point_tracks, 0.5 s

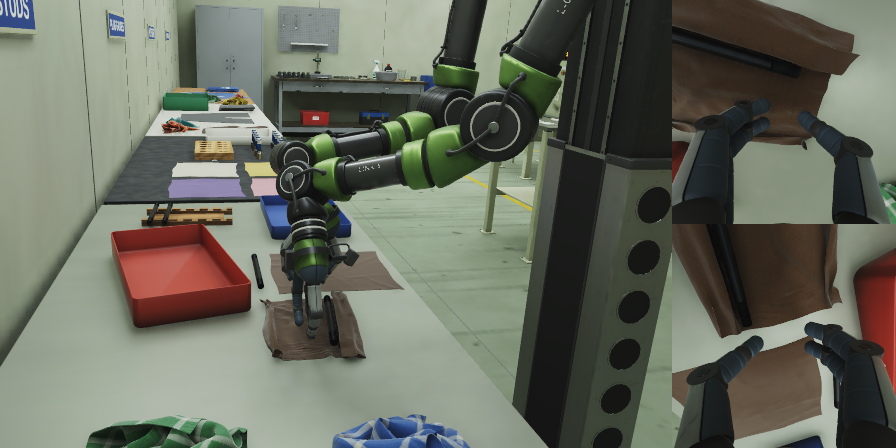R -59 100 1193, -19 94 26, -98 -17 -12, 45, tips 0 -32 145, 12 31 146, -12 30 146. L -47 170 1013, -4 96 28, 25 28 -92, 30, tips 0 24 146, 12 -23 147, -12 -23 147. Base. Camera 1316, 4 -96 -29
0: (316.8, 216.3, 1.161)
1: (321.6, 275.0, 1.197)
2: (290.0, 269.9, 1.189)
3: (0.000, -0.032, 0.145)
4: (0.012, 0.031, 0.146)
5: (-0.012, 0.030, 0.146)
10: (309.5, 256.0, 0.978)
11: (310.6, 328.3, 0.989)
12: (304.5, 315.5, 1.036)
13: (0.000, 0.024, 0.146)
14: (0.012, -0.023, 0.147)
15: (-0.012, -0.023, 0.147)
base: (0.000, 0.000, 0.000)

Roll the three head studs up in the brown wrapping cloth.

0: (340.5, 216.4, 1.192)
1: (350.2, 272.8, 1.228)
2: (318.8, 270.6, 1.222)
3: (0.000, -0.032, 0.146)
5: (-0.012, 0.031, 0.147)
10: (314.6, 256.4, 0.985)
11: (315.5, 328.2, 0.996)
12: (309.6, 315.5, 1.042)
13: (0.000, 0.024, 0.145)
15: (-0.012, -0.024, 0.147)
